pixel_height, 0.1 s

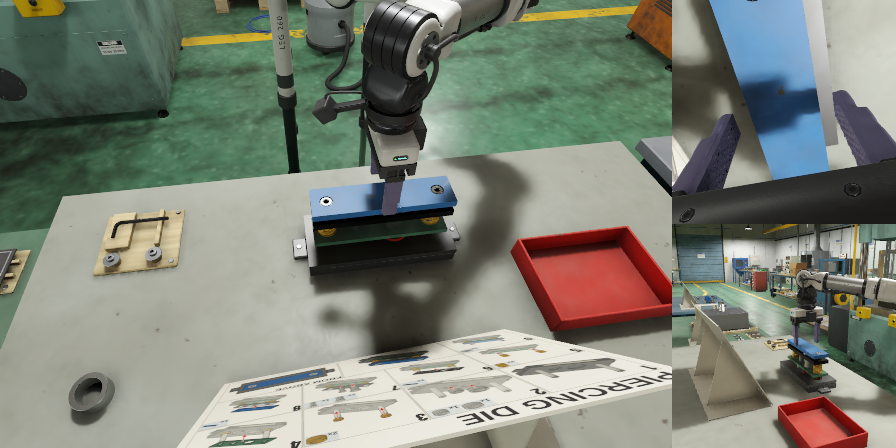R 69 423 407, 1 100 0, -14 0 99, 74. Base. Camera 568, 0 78 62, 100 1 0

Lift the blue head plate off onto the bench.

R381193127 B500500500
